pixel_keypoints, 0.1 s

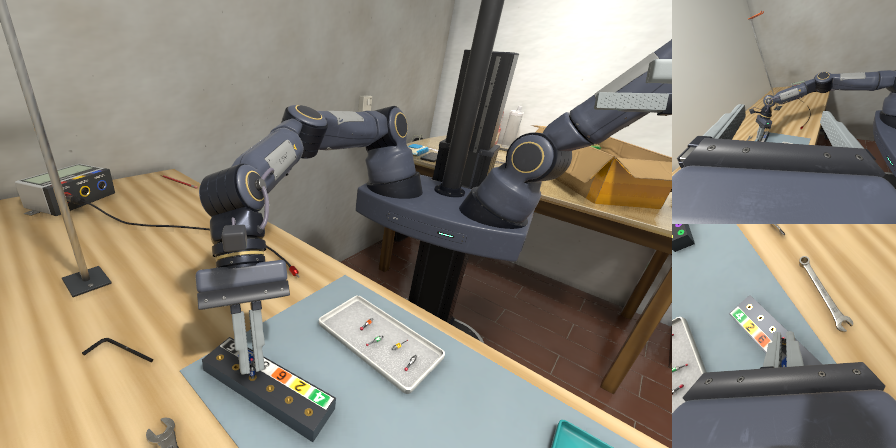R -106 173 436, 16 97 -19, -94 9 -31, 6. L 336 -154 394, -96 -13 27, 28 -10 95, 110. Camera 405, 7 -89 -45

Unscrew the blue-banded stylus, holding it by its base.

R398564495423700500406707499 L893301500766317500828269500
